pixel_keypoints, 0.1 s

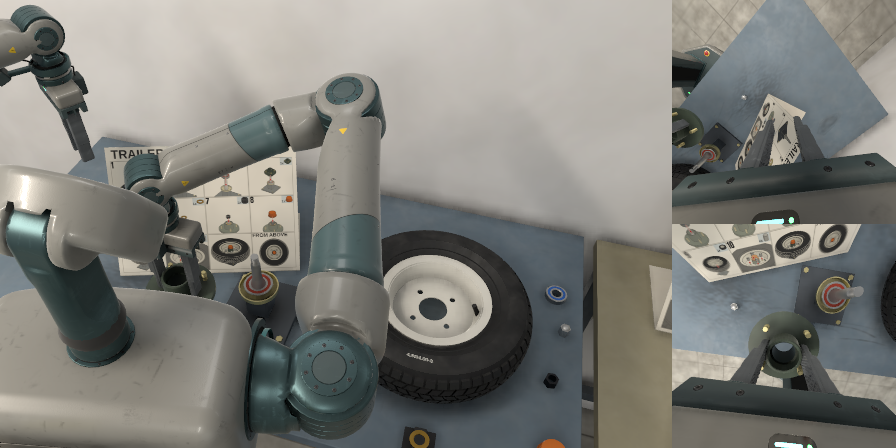R -299 113 1121, 0 70 72, 96 21 -20, 58. L -518 -153 1204, -1 70 71, -61 -57 55, 37. Base. Camera 1086, 1 -69 -72

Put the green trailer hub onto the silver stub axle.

R339501488335561488367573490 L229312499 B500500500
